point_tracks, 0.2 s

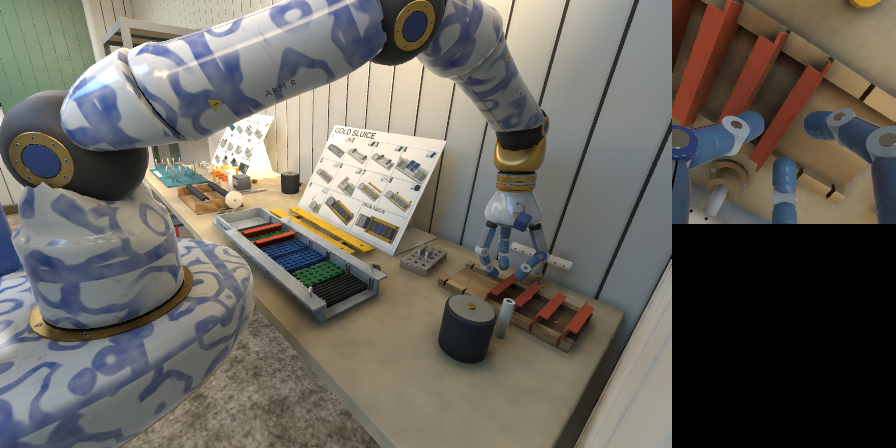R 319 83 574, 5 96 27, -63 -18 75, 33, tips 0 -24 147, 21 12 146, -21 13 147. Base. Camera 348, 4 -92 -38
0: (512.0, 204.7, 0.541)
1: (520.5, 271.4, 0.554)
2: (490.9, 263.3, 0.594)
3: (0.000, -0.024, 0.147)
4: (0.021, 0.012, 0.146)
5: (-0.021, 0.013, 0.147)
base: (0.000, 0.000, 0.000)

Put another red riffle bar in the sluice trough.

0: (511.6, 204.6, 0.542)
1: (520.3, 271.2, 0.555)
2: (490.9, 263.2, 0.595)
4: (0.020, 0.012, 0.146)
5: (-0.021, 0.012, 0.146)
